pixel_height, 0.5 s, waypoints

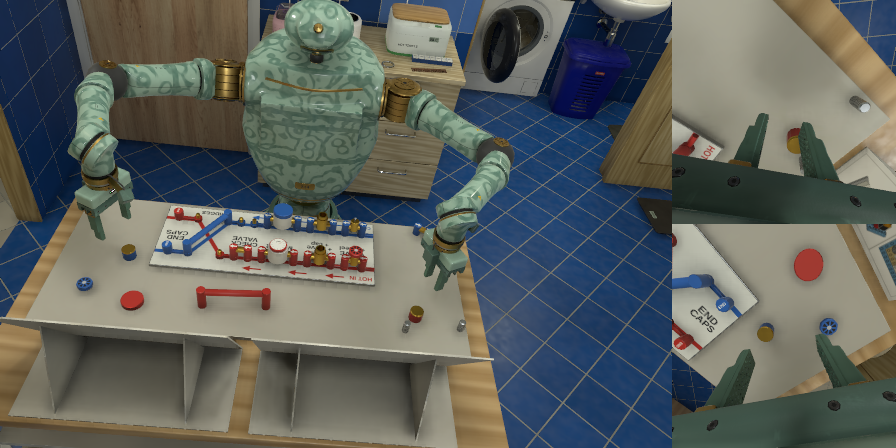R -403 872 874, 1 100 0, -45 1 -90, 69. L 337 948 846, 0 100 1, 43 1 -90, 35. Base. Camera 1045, 7 68 73, 99 -11 0

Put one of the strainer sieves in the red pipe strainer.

R112223173500500500500 L464311075499481499500 B500500500
